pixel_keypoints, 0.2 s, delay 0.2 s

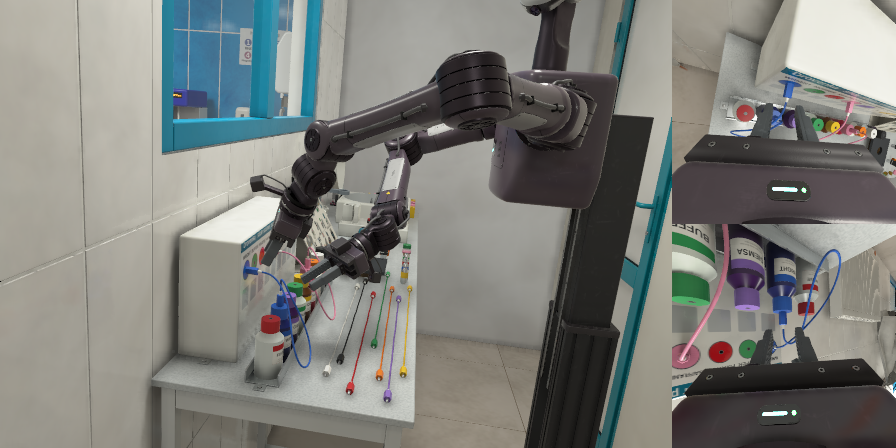R -55 125 1131, -80 50 -33, 51 27 -82, 31. L -137 61 1055, -46 73 50, 5 -54 84, 31. Base. Camera 555, 8 -97 -22

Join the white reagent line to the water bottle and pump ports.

R538504532497551539510565545 L491472497460534479465555478 B500500500
